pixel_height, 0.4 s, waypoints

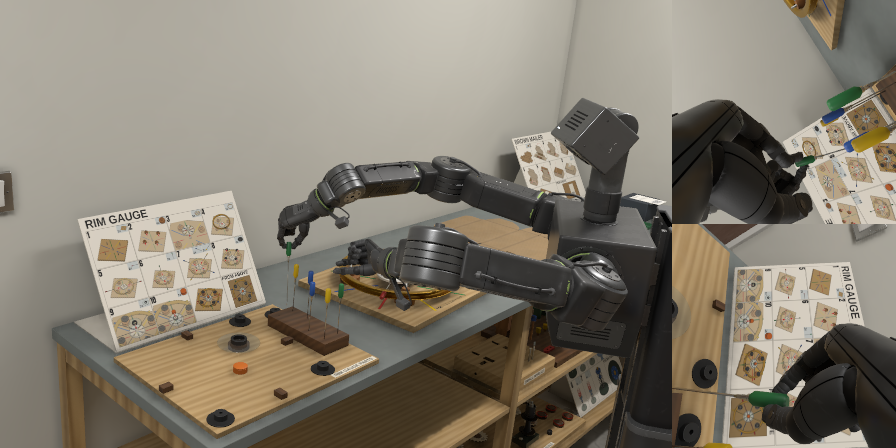R -69 567 1565, -13 92 36, -98 -7 -17, 1, tips 13 30 104, 13 50 105, 6 38 53, -9 35 47, -18 35 42. L 46 570 1455, -95 27 15, -15 3 -99, 15, tips 13 -20 104, 13 -58 106, 5 -37 62, -8 -34 55, -18 -33 51. Base. Camera 787, 2 31 95, 100 -7 0

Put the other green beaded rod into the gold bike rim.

R298238237462513500499t501509497i502491497m500500500r500500500l500500500 L344258220499511516500t500501500i500500500m500500500r500500500l500500500 B500500500
